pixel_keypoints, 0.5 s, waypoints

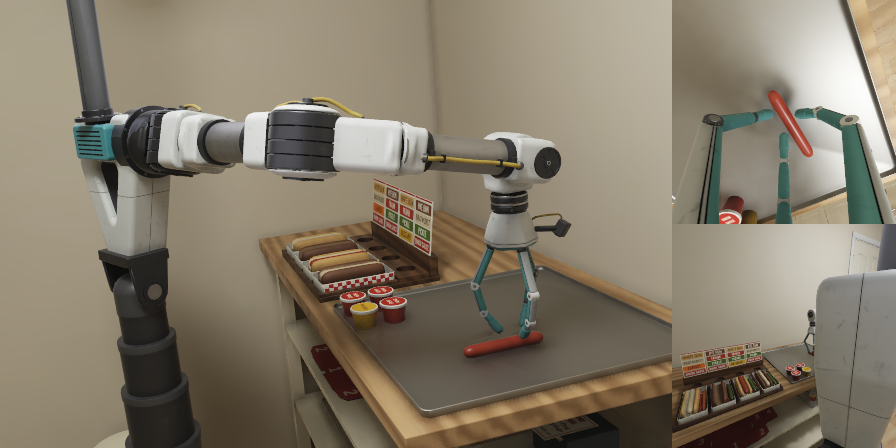R 304 174 1163, 10 97 23, -70 23 -68, 39, tips 0 -26 199, 23 13 199, -22 12 199. Base. Camera 504, -10 -97 -23

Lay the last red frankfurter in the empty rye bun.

R674568504686658506667678503t500501500i501500500m501499499
